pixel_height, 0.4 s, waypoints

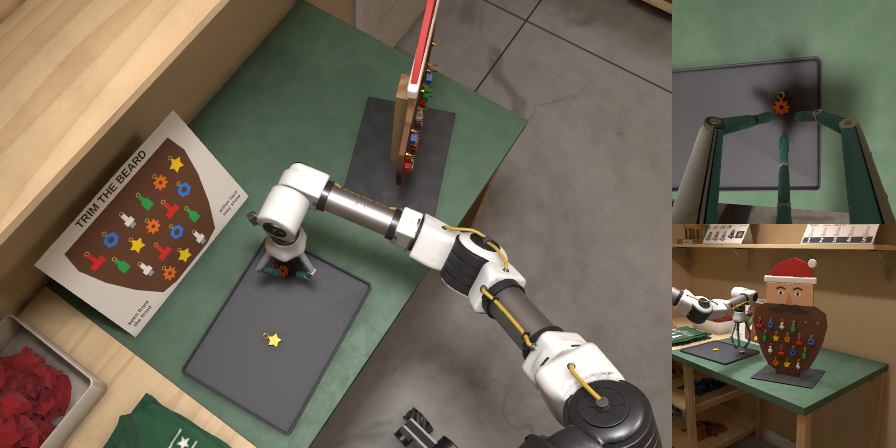R -153 1360 452, -6 100 -3, 89 7 44, 37, tips 0 -25 199, 22 13 200, -22 13 199. Base. Camera 1415, -3 93 38, 100 3 0

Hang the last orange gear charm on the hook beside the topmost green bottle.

R280266045503500494501i500500500m500500500 B500500500
